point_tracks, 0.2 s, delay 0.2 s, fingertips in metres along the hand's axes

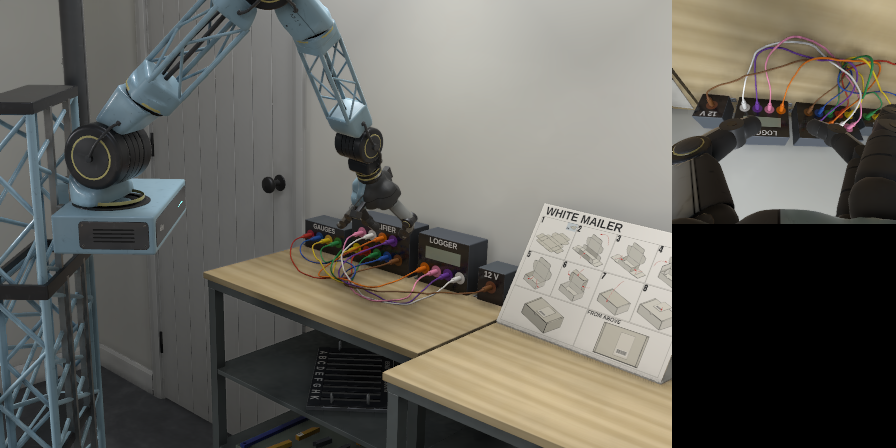R 129 14 2142, 28 71 65, -79 -21 58, 59, tips 0 -42 166, 30 123 159, 0 41 169, -30 124 157. Base. Camera 757, 1 -97 -26
0: (375.7, 192.8, 2.064)
1: (401.6, 232.4, 2.119)
2: (374.9, 225.3, 2.164)
3 thumb: (0.000, -0.042, 0.166)
4 index: (0.030, 0.123, 0.159)
5 middle: (0.000, 0.041, 0.169)
6 ring: (-0.030, 0.124, 0.157)
base: (0.000, 0.000, 0.000)

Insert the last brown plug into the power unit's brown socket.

0: (348.0, 181.9, 2.073)
1: (379.0, 217.7, 2.129)
2: (352.9, 212.1, 2.177)
3 thumb: (0.000, -0.043, 0.167)
4 index: (0.030, 0.125, 0.156)
5 middle: (0.000, 0.040, 0.169)
